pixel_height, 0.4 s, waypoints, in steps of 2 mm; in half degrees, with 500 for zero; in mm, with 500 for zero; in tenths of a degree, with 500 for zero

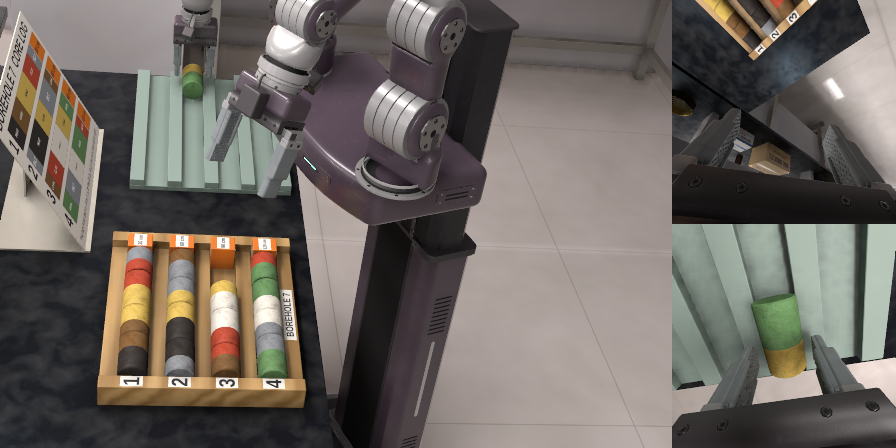R -176 1174 2171, 0 100 0, -99 0 -11, 61. L -24 785 1193, -28 92 -28, 71 0 -71, 94. Base. Camera 2080, 7 58 81, 99 -13 0

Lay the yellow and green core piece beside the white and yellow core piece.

R192075445500500500500 L242169647 B500500500
